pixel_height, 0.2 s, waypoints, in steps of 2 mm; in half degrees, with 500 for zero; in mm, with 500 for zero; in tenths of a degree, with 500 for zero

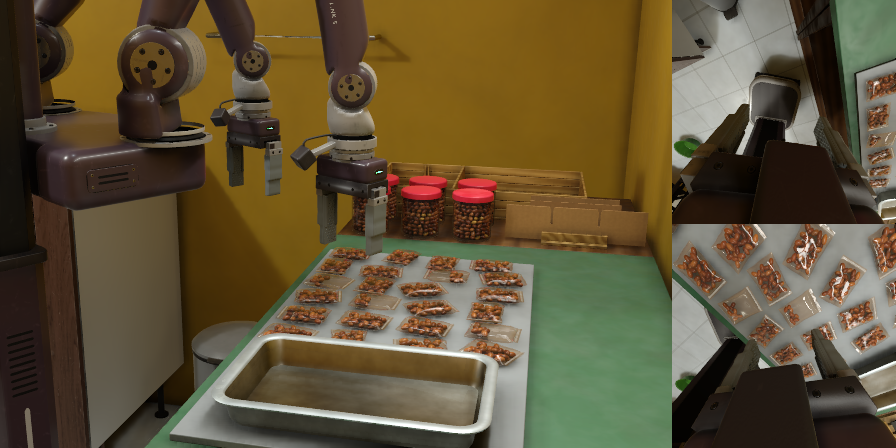R 23 339 1175, 0 100 1, 77 1 -64, 75. L -148 329 1506, 0 100 0, 70 0 -71, 94. Base. Camera 1248, 0 26 97, 100 -1 0

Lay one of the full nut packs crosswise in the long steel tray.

R325262445500485500500 L253183459500500500500 B500500500
